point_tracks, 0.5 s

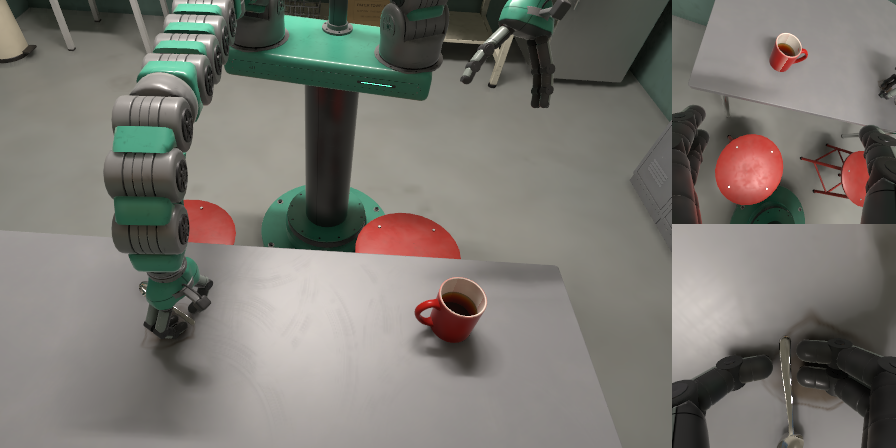R -268 169 793, -5 68 73, -56 59 -59, 17, tips 0 -17 129, 12 17 130, -12 17 130. L 290 -233 754, -25 95 19, -94 -19 -28, 126, tips 0 75 145, 12 -74 147, -12 -74 147. Camera 717, 5 -66 -75
0: (170.8, 277.8, 0.706)
1: (193.6, 309.8, 0.804)
2: (177.9, 324.7, 0.782)
3: (0.000, -0.017, 0.129)
4: (0.012, 0.017, 0.130)
5: (-0.012, 0.017, 0.130)
10: (528.3, 13.6, 0.731)
11: (468.3, 74.4, 0.734)
12: (539.6, 98.2, 0.774)
13: (0.000, 0.075, 0.145)
14: (0.012, -0.074, 0.147)
15: (-0.012, -0.074, 0.147)

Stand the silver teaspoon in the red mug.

0: (171.1, 278.3, 0.707)
1: (191.8, 312.2, 0.803)
2: (180.1, 323.3, 0.786)
3: (0.000, -0.013, 0.130)
4: (0.012, 0.011, 0.131)
5: (-0.012, 0.012, 0.131)
10: (528.3, 13.6, 0.731)
11: (468.4, 74.4, 0.734)
12: (539.6, 98.2, 0.774)
